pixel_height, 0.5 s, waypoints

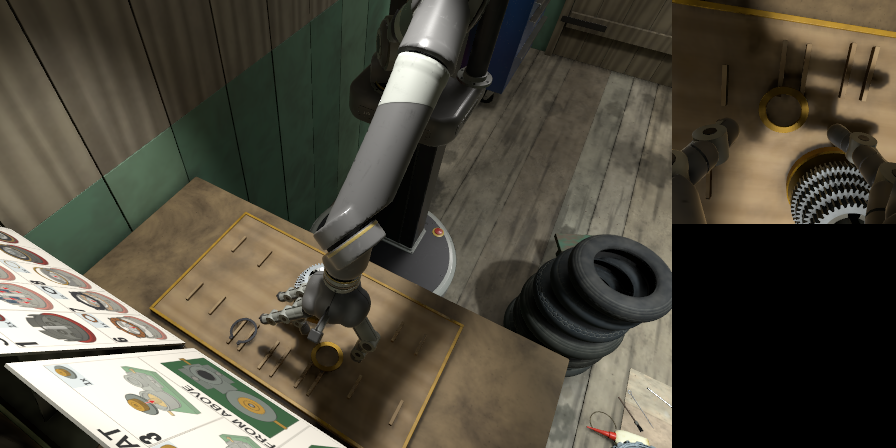R 3 784 363, -9 99 -12, -89 -3 46, 87, tips 0 -56 176, 30 124 158, 0 54 178, -30 124 158. Camera 861, 1 77 63, 100 -2 0

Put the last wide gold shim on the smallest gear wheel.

R329342064500500500475t500512493i500500500m500488493r500501500
